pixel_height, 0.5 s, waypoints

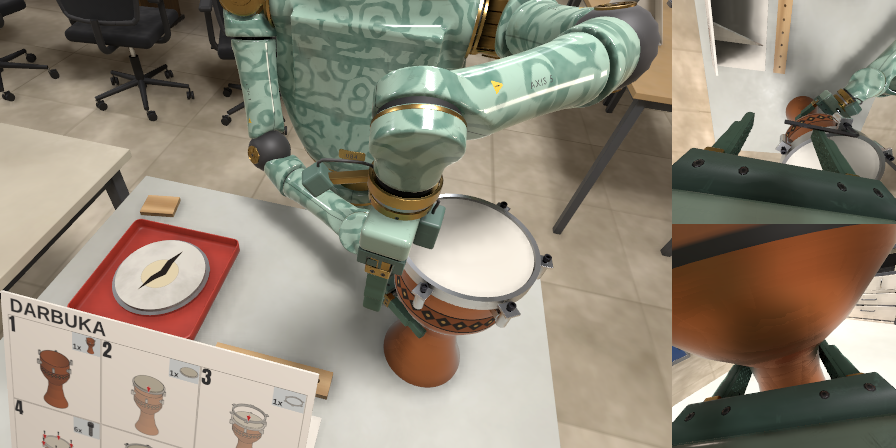R 204 602 371, 60 10 -79, -80 0 -60, 82. L 79 396 303, 1 100 2, 35 -2 94, 80. Base. Camera 732, 4 72 69, 100 -5 0

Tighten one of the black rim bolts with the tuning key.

R436314130500500500490 L366213336498505501500 B500500500
